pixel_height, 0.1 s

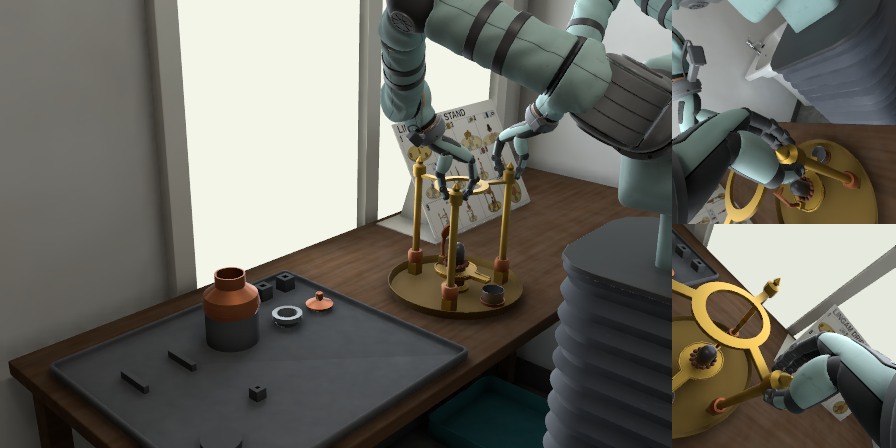R 347 451 1460, 0 100 -1, -68 1 74, 20, tips 12 22 104, 21 53 105, 6 56 105. L 219 452 1328, 0 100 1, -99 0 -14, 21, tips 14 -23 104, 20 -57 106, 5 -56 105. Base. Camera 698, 0 36 93, 100 0 0

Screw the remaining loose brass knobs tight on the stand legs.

R509171247501503500502t500498500i500500500m500501500 L454193246499494500503t500501500i500499500m500499500 B500500500
